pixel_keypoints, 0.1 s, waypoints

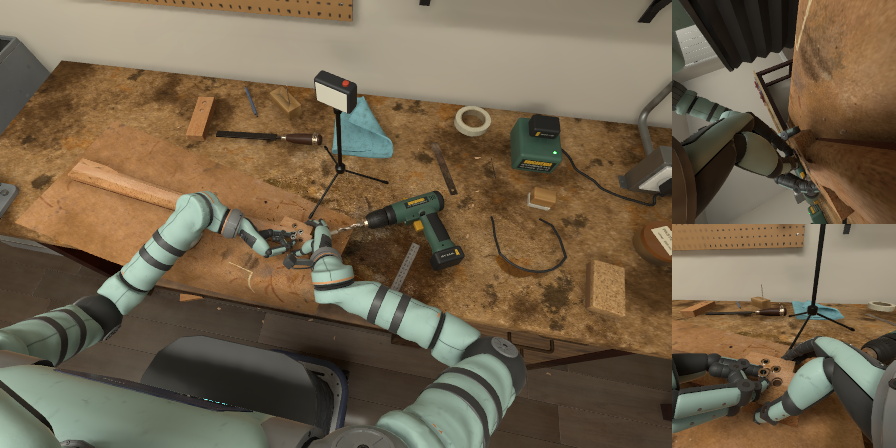R -79 33 799, -61 6 79, 42 -82 38, 67, tips 13 -2 105, 18 78 106, 4 78 106. L -104 34 776, 81 -13 57, -43 -80 43, 0, tips 12 -30 105, 13 -49 105, 5 -37 61. Base. Camera 750, -4 -45 -89

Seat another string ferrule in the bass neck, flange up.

R496517499458539503472501496t502526500i499481500m500491499 L403534502453515501456526501t500497499i500503499m500500500 B500501500
